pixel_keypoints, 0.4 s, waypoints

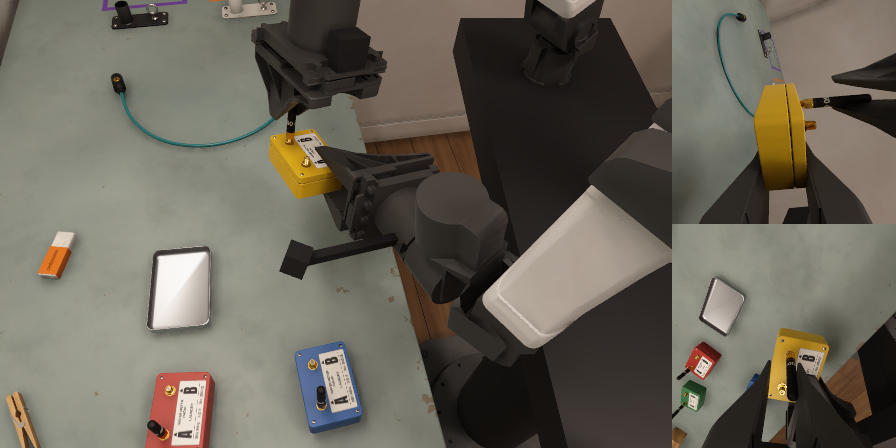R -52 -121 530, -15 73 67, 82 -29 50, 22. L -15 -65 564, -44 -66 61, 14 -72 -68, 27. Camera 559, 1 -56 -83

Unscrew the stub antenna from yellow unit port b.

R460146507430316527468331481 L539521500487390506483430494
